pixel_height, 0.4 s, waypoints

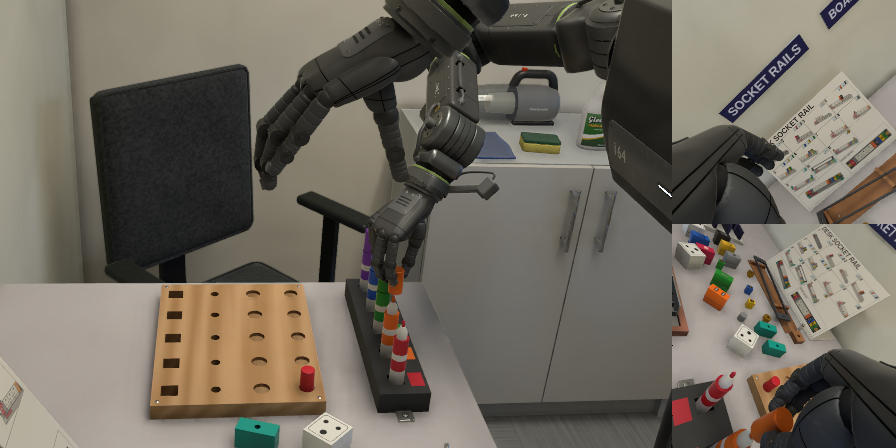R 125 555 1005, 0 100 -1, -74 0 -67, 14, tips 12 26 105, 20 53 105, 6 52 106, -9 34 52, -18 34 47. L 17 233 578, 0 100 0, 99 0 13, 81, tips 13 10 103, 18 -89 104, 3 -90 105, -11 -90 102, -24 -88 86. Base. Camera 720, 3 43 90, 100 -7 0

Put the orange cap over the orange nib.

R394286143500502500486t501506499i500498499m500497499r500500500l500499500 L333168486 B500500500
